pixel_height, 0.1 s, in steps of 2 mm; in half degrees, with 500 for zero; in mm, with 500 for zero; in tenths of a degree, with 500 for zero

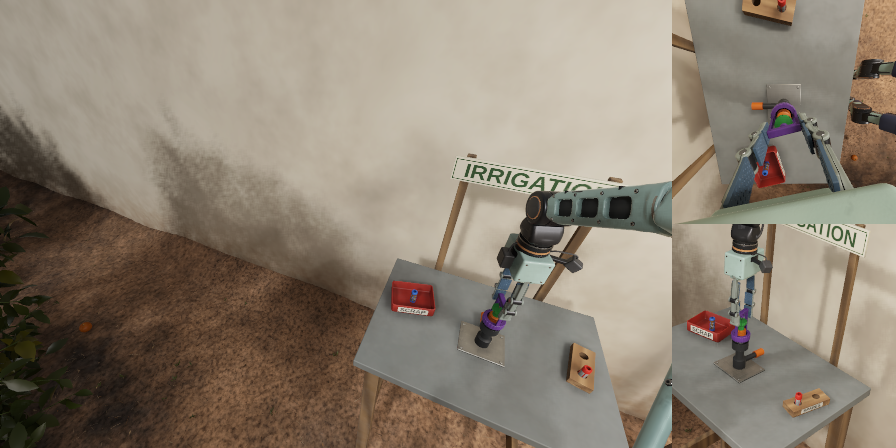R 412 593 458, 1 100 -1, -18 -1 -98, 50. Base. Camera 1554, 0 61 80, 100 0 0

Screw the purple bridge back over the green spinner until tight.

R501303479501559500488 B500500500
